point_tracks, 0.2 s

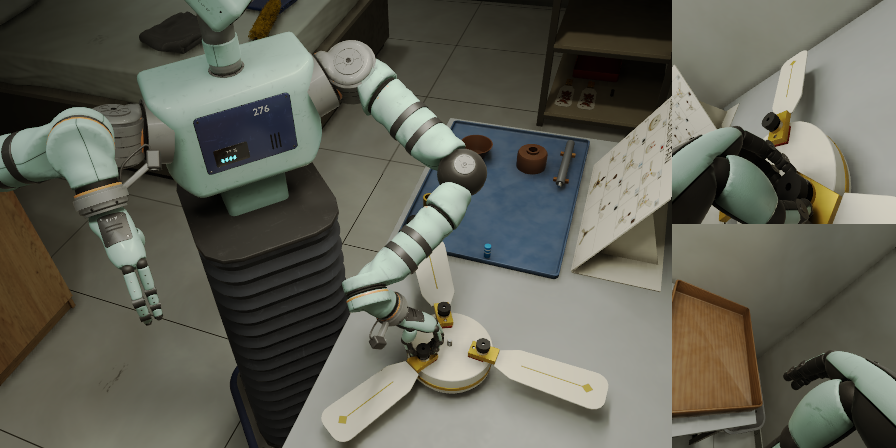R -249 84 837, 10 73 67, 38 60 -71, 81, tips 13 -10 103, 18 89 104, 3 90 105. L 169 246 1245, 10 76 64, -98 18 -6, 23, tips 15 -22 104, 19 -58 105, 2 -56 106. Base. Camera 1938, -10 -73 -67
0: (116.0, 219.8, 0.756)
1: (139.8, 262.6, 0.872)
2: (152.5, 313.9, 0.801)
3: (0.013, -0.010, 0.103)
4: (0.018, 0.089, 0.104)
5: (0.003, 0.090, 0.105)
10: (420.4, 306.8, 1.169)
11: (410.8, 350.6, 1.244)
12: (432.0, 346.3, 1.247)
13: (0.015, -0.022, 0.104)
14: (0.019, -0.058, 0.105)
15: (0.002, -0.056, 0.106)
base: (0.000, 0.000, 0.000)

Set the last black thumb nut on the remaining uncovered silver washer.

0: (116.0, 220.7, 0.756)
1: (139.8, 263.4, 0.872)
2: (152.4, 314.7, 0.801)
10: (420.2, 307.6, 1.170)
11: (409.4, 351.4, 1.245)
12: (432.9, 346.9, 1.247)
13: (0.014, -0.019, 0.104)
14: (0.019, -0.060, 0.105)
15: (0.003, -0.058, 0.105)
